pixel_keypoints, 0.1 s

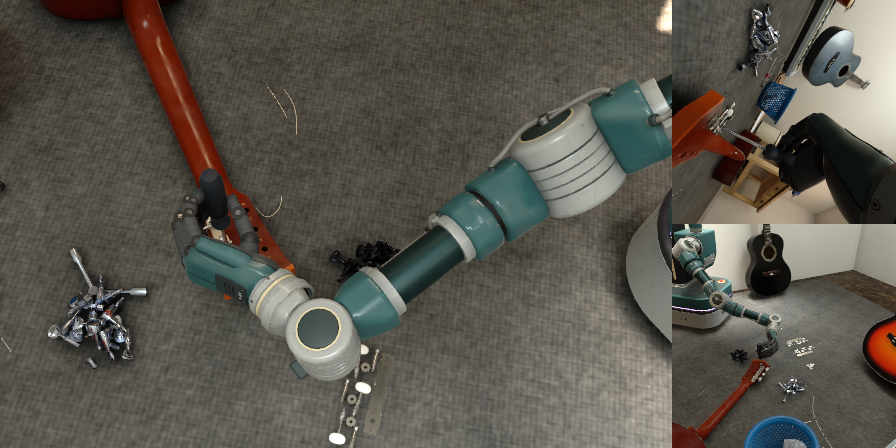R -141 -14 954, -13 -78 61, -99 9 -10, 18, tips 3 29 123, 21 60 125, 4 63 126, -13 64 123, -27 63 109. Camera 1004, 8 -46 -88

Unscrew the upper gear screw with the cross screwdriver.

R405604506392479503372486503t506521494i499490496m500493497r500496499l500500500
